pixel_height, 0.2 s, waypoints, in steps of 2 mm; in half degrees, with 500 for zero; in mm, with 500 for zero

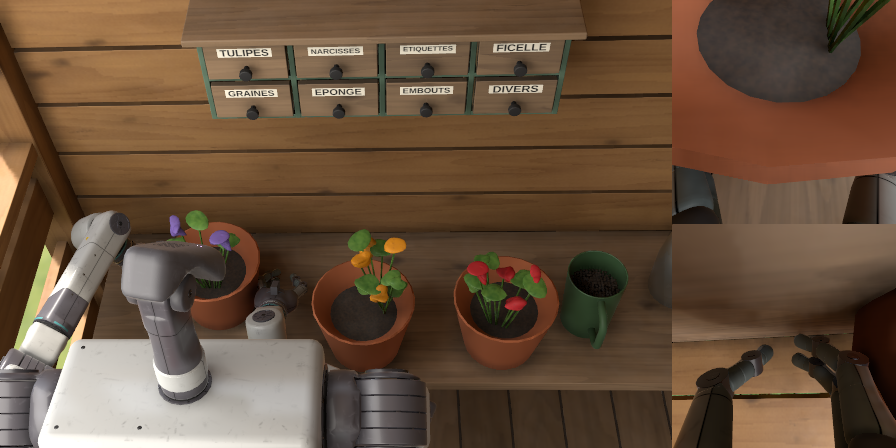R -204 1622 1143, 7 47 88, -100 0 8, 21, tips 0 -21 145, 12 19 147, -12 16 146. L -426 1591 1105, 63 77 -7, -4 -5 -100, 101, tips 0 57 145, 12 -68 143, -12 -56 146. Camera 2260, -4 78 62, 100 5 0

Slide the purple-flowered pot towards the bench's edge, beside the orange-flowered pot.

R284298319501495501503t500500500i500500500m500509501 L187309334501505499479t500501500i500537503m500500500
